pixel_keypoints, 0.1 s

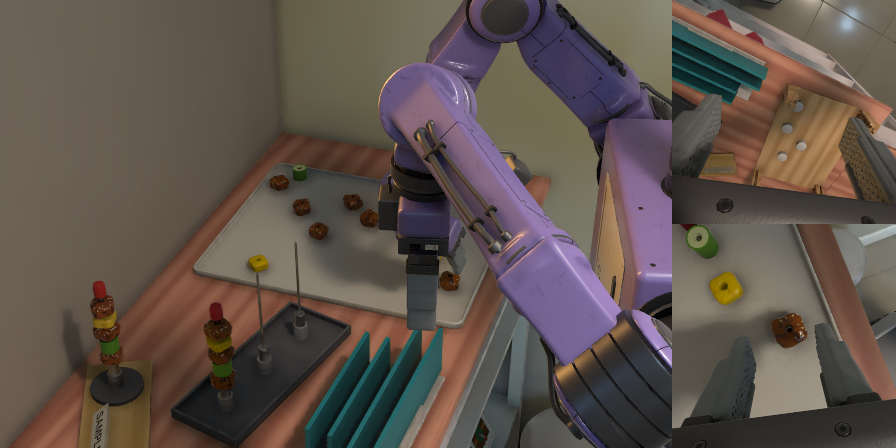R 169 54 1731, 30 46 84, 85 28 -45, 48. L 91 65 1131, 3 83 56, -11 56 -82, 94. Base. Camera 1089, -3 -83 -56

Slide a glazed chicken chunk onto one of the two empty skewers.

R588506511592544510628565508 L588446500 B500500500
